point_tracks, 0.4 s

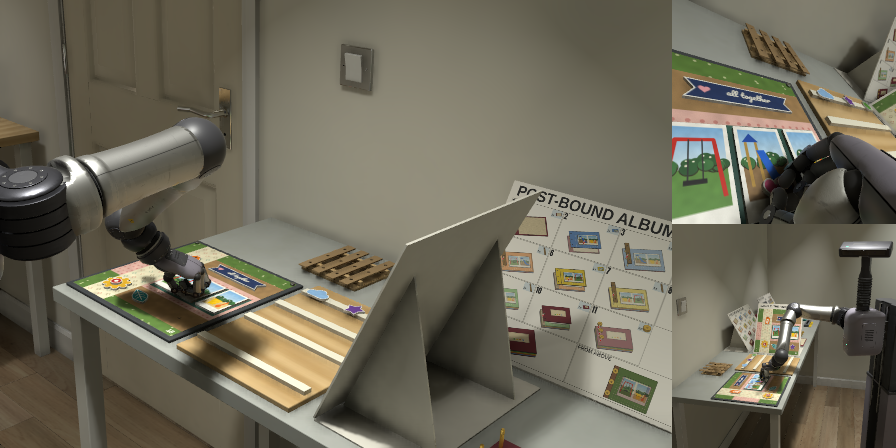R -276 133 1606, -3 81 58, 100 3 0, 0, tips 15 32 88, 16 47 90, 5 37 62, -8 34 55. Base. Camera 1509, 3 -94 -35
0: (183.3, 242.9, 1.536)
1: (182.8, 293.7, 1.606)
2: (193.4, 294.1, 1.606)
3: (0.015, 0.032, 0.088)
4: (0.016, 0.047, 0.090)
5: (0.005, 0.037, 0.062)
6: (-0.008, 0.034, 0.055)
base: (0.000, 0.000, 0.000)

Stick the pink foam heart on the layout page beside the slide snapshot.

0: (183.4, 240.3, 1.535)
1: (182.6, 291.4, 1.604)
2: (193.3, 291.8, 1.604)
3: (0.015, 0.035, 0.088)
4: (0.016, 0.043, 0.089)
5: (0.005, 0.037, 0.057)
6: (-0.008, 0.034, 0.052)
